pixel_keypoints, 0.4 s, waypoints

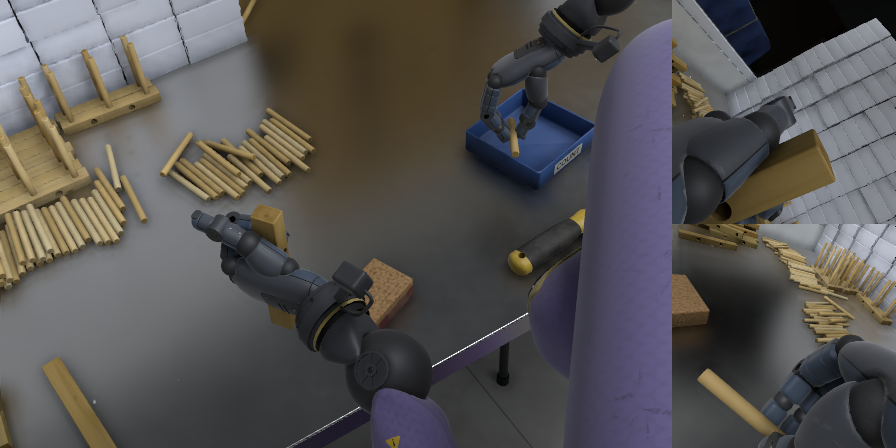R 225 -122 981, 5 85 52, -99 -3 15, 4, tips 17 30 105, 26 50 106, 7 50 106. L -71 -20 715, -9 -86 50, 97 -19 -17, 0, tips 59 -81 67, 26 -25 63, 7 -25 63. Camera 1515, -10 -67 -74

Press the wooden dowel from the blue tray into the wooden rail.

R609248364606390393589385394t503524489i500484491m500491496 L428645500434463500414469500t500501501i500500491m500500490
